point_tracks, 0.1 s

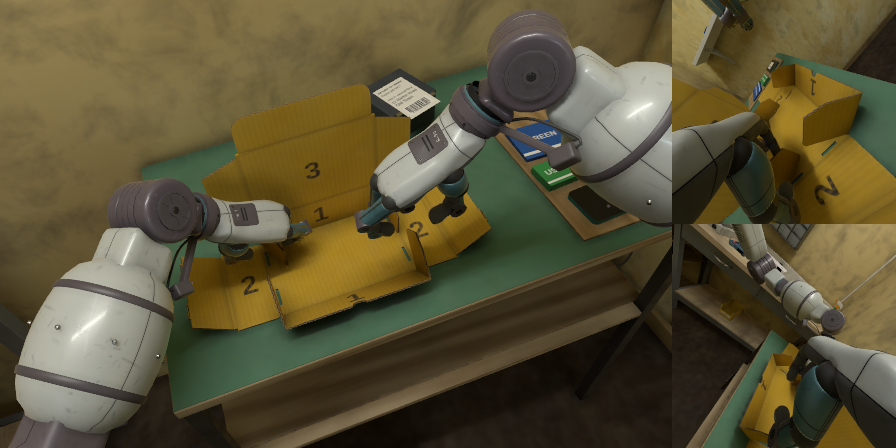R 98 1 678, 5 53 85, -96 26 -11, 28, tips 24 24 133, 24 92 135, 8 54 93. L -115 39 861, -1 32 95, -94 31 -11, 29, tips 24 -24 133, 24 -92 135, 9 -54 93. Base. Camera 710, -10 -63 -77
0: (417.3, 167.3, 0.577)
1: (426.7, 219.2, 0.681)
2: (392.1, 228.7, 0.675)
3: (0.024, 0.024, 0.133)
4: (0.024, 0.092, 0.135)
5: (0.008, 0.054, 0.093)
10: (256.8, 223.3, 0.747)
11: (252.6, 251.2, 0.858)
12: (280.4, 241.9, 0.863)
13: (0.024, -0.024, 0.133)
14: (0.024, -0.092, 0.135)
15: (0.009, -0.054, 0.093)
base: (0.000, 0.000, 0.000)

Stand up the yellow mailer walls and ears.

0: (420.5, 162.6, 0.579)
1: (429.9, 215.5, 0.683)
2: (395.7, 225.0, 0.678)
3: (0.024, 0.024, 0.134)
5: (0.009, 0.054, 0.093)
10: (258.3, 227.2, 0.758)
11: (253.4, 255.1, 0.868)
12: (281.3, 245.9, 0.874)
13: (0.025, -0.024, 0.133)
15: (0.008, -0.055, 0.099)
